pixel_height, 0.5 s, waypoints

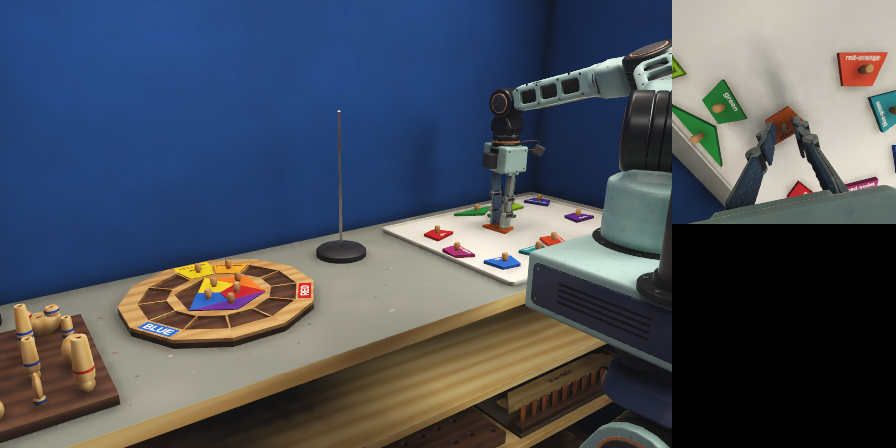R 399 413 1347, 0 100 0, 31 0 -95, 29. Base. Camera 448, 0 30 95, 100 2 0

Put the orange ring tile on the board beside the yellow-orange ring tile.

R499217035500500500471 B500500500
